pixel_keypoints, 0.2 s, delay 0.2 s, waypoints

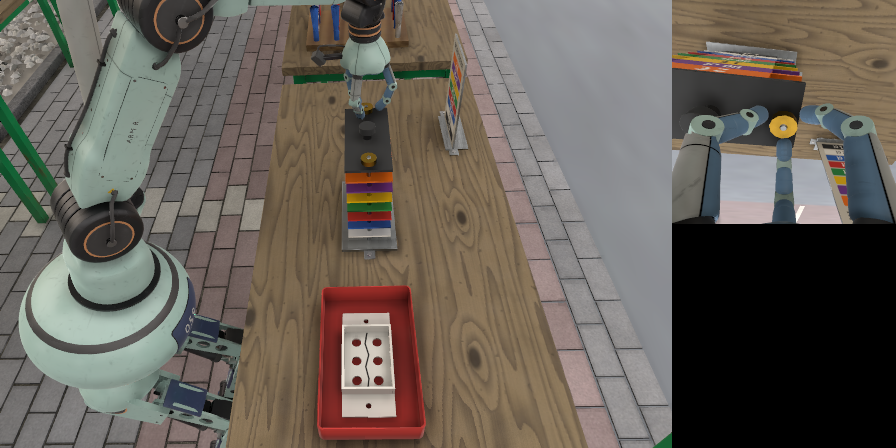R 62 -247 1013, 6 68 73, 42 -68 60, 39, tips 0 -27 146, 24 14 146, -23 14 147. Base. Camera 823, -5 -68 -73

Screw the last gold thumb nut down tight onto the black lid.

R528240500536333497521310502t500501500i500500500m500500500 B500500500
